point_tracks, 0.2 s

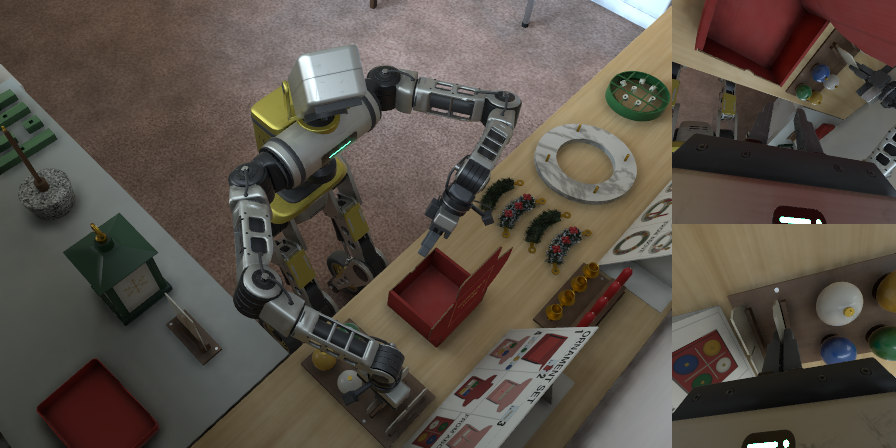R 102 388 1399, 2 54 84, -71 -59 39, 2. L 208 53 1443, -41 74 53, -29 45 -85, 30. Base. Camera 2299, -1 -54 -84
0: (382.8, 377.7, 1.298)
1: (383.8, 398.9, 1.395)
2: (376.5, 392.0, 1.403)
10: (450.9, 206.6, 1.379)
11: (422.8, 251.0, 1.422)
12: (426.4, 240.5, 1.464)
base: (0.000, 0.000, 0.000)

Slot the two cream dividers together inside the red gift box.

0: (376.4, 359.9, 1.272)
1: (382.4, 379.5, 1.371)
2: (375.5, 373.6, 1.380)
10: (451.1, 203.6, 1.390)
11: (422.2, 248.8, 1.420)
12: (423.4, 239.3, 1.466)
